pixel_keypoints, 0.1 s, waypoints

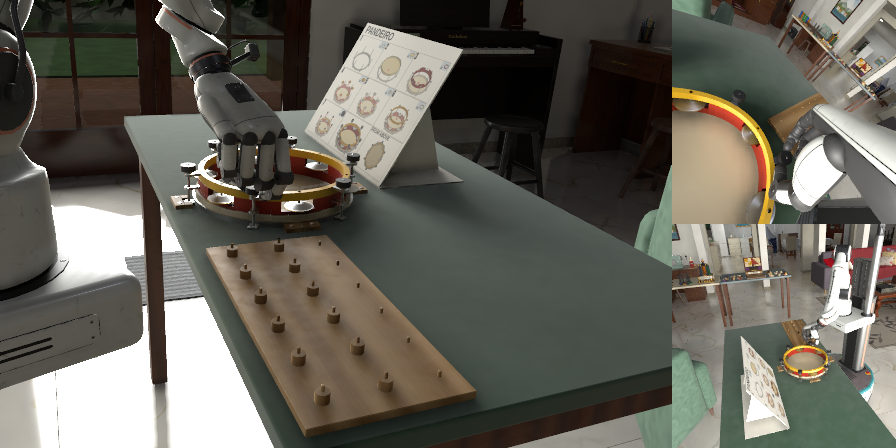R -131 -42 1058, -7 92 38, 72 31 -63, 15, tips 25 41 155, 24 92 157, 9 62 103, -14 57 88, -31 56 81. Base. Camera 426, 6 -92 -38

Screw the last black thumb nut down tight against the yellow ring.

R419348499406458487431458511t500500500i500500500m500500502r500500505l501500503 B500501500
